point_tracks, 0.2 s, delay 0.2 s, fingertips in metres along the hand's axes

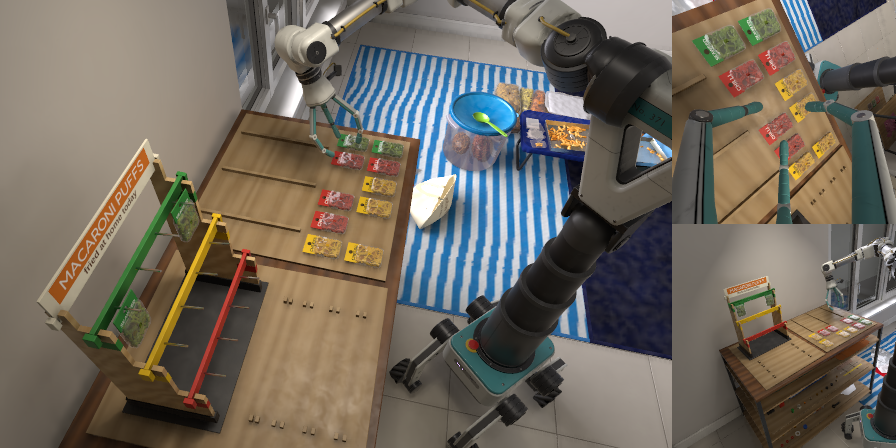R 17 -219 1247, 38 65 66, 26 61 -75, 74, tips 0 -44 200, 38 22 200, -38 22 200. Base. Camera 1020, 4 -62 -79
0: (323.7, 105.1, 1.168)
1: (336.6, 133.4, 1.282)
2: (346.1, 150.2, 1.212)
3 thumb: (0.000, -0.044, 0.200)
4 index: (0.038, 0.022, 0.200)
5 middle: (-0.038, 0.022, 0.200)
base: (0.000, 0.000, 0.000)

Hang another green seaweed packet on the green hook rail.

0: (333.8, 89.6, 1.271)
1: (349.5, 116.4, 1.381)
2: (358.1, 129.8, 1.307)
4 index: (0.037, 0.021, 0.200)
